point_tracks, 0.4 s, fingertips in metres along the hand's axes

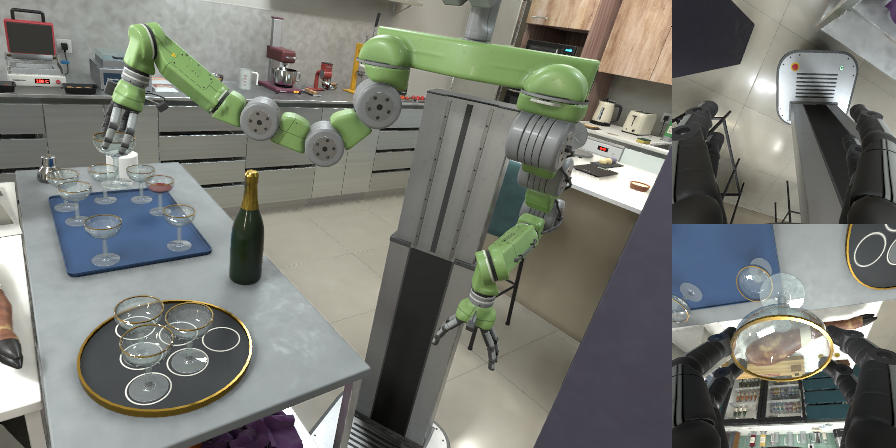R -547 -205 1126, -44 87 24, 44 44 -78, 82, tips 19 -51 147, 18 47 146, -18 45 146, -18 -49 147. L 334 324 1187, -14 90 42, -86 -32 40, 126, tips 18 74 147, 18 -74 147, -18 -74 147, -18 74 147. Base. Camera 744, 14 -90 -42
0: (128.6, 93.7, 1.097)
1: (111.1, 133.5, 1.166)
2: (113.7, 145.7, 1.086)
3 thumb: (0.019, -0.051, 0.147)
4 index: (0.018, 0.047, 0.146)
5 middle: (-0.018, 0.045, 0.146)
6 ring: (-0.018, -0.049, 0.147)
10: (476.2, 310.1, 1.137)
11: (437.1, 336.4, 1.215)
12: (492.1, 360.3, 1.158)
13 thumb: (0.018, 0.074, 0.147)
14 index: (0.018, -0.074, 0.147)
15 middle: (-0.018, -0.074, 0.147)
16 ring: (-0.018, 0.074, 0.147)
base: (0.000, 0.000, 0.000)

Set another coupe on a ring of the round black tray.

0: (129.5, 104.6, 1.040)
1: (106.4, 148.9, 1.085)
2: (121.8, 160.0, 1.032)
3 thumb: (0.019, -0.041, 0.147)
4 index: (0.018, 0.026, 0.145)
5 middle: (-0.018, 0.025, 0.144)
6 ring: (-0.018, -0.024, 0.145)
10: (476.4, 310.1, 1.137)
11: (437.2, 336.4, 1.215)
12: (492.1, 360.4, 1.158)
